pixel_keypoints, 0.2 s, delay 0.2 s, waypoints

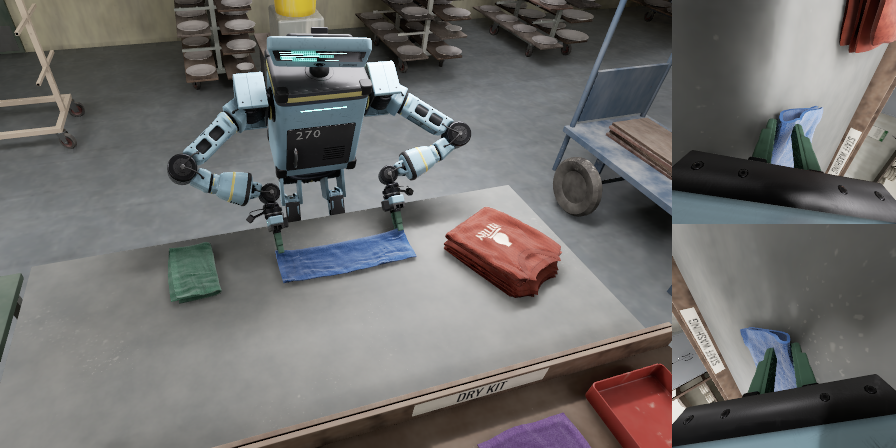R -201 94 1661, 20 98 -3, -23 8 97, 22. L 241 15 1769, 19 98 -4, 22 -8 -97, 23. Base. Camera 2004, 3 -75 -66

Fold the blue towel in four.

R436481501444528498442530504 L554451501562496498557497504 B500500500
